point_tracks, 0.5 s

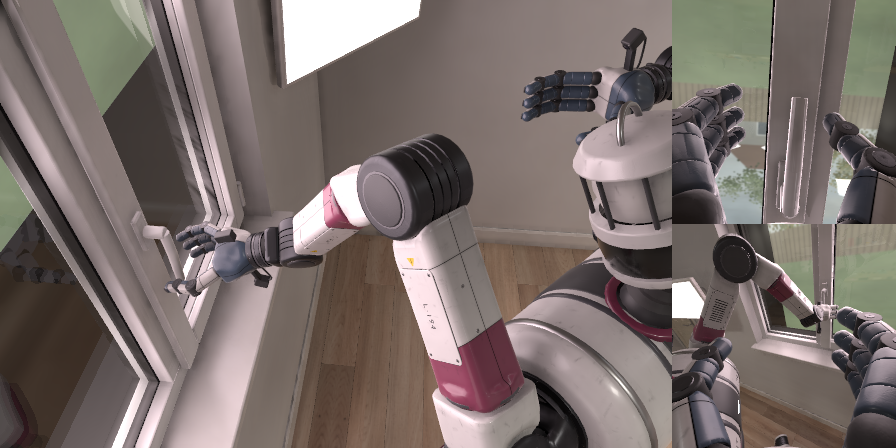R 321 -153 767, -92 34 -18, -36 -59 72, 99, tips 0 -61 145, 23 56 146, 0 56 146, -23 56 146. L -271 72 940, -92 18 35, -12 72 -69, 76, tips 0 48 145, 23 -46 147, 0 -46 147, -23 -46 147. Camera 1986, -4 -70 -72
0: (625.2, 92.7, 0.789)
1: (585.8, 136.7, 0.724)
2: (531.1, 99.9, 0.810)
3: (0.000, -0.061, 0.145)
4: (0.023, 0.056, 0.146)
5: (0.000, 0.056, 0.146)
6: (-0.023, 0.056, 0.146)
10: (239.9, 252.8, 0.897)
11: (173.0, 285.3, 0.907)
12: (190.6, 243.4, 0.973)
13: (0.000, 0.048, 0.145)
14: (0.023, -0.046, 0.147)
15: (0.000, -0.046, 0.147)
16: (-0.023, -0.046, 0.147)

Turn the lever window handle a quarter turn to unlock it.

0: (625.6, 92.7, 0.789)
1: (577.4, 130.7, 0.737)
2: (538.8, 104.8, 0.797)
3: (0.000, -0.047, 0.144)
4: (0.023, 0.033, 0.146)
5: (0.000, 0.033, 0.146)
6: (-0.023, 0.033, 0.146)
10: (238.5, 231.0, 0.922)
11: (176.9, 262.5, 0.945)
12: (189.9, 216.1, 0.994)
